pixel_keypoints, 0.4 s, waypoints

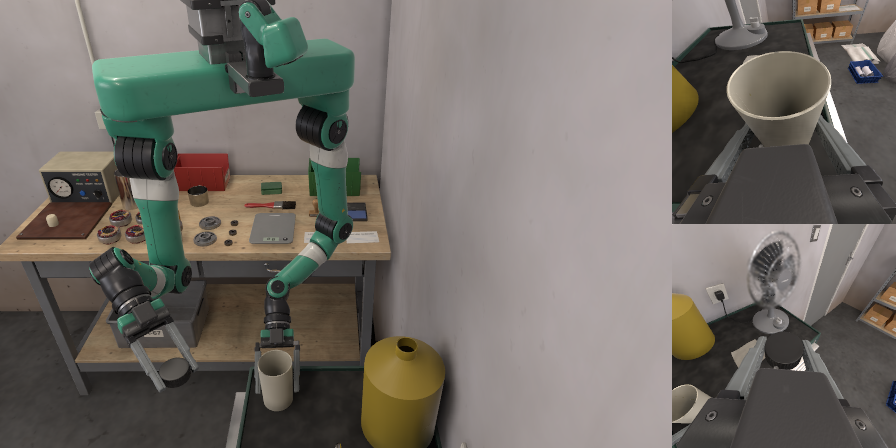R -280 265 833, 60 75 -29, -73 37 -58, 51. L -141 395 1145, 5 90 -42, -100 3 -6, 80. Base. Camera 1002, 1 -84 -54

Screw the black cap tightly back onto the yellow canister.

R314643495368703503339735505 L441643514 B500500500
